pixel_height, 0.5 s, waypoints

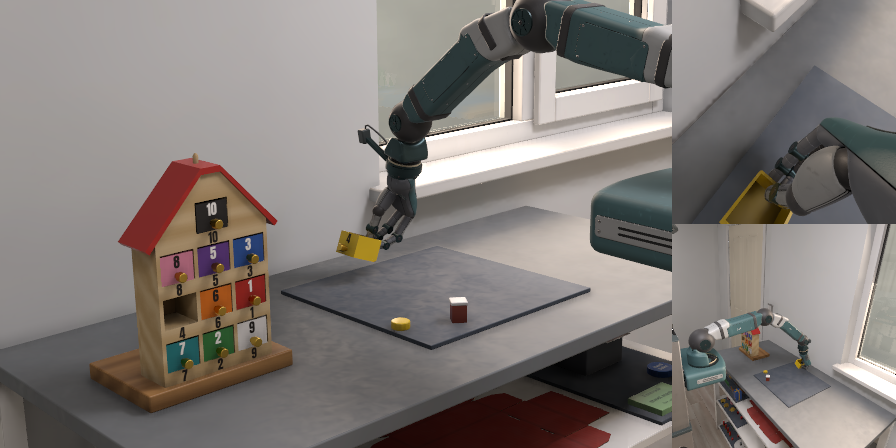R 54 558 1956, -60 77 -21, 56 59 57, 1, tips 15 37 125, 21 53 125, 4 52 125. Base. Camera 638, -1 26 97, 100 3 0

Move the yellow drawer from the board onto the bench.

R355256089511436496499t500503499i500498499m500499499 B500500500
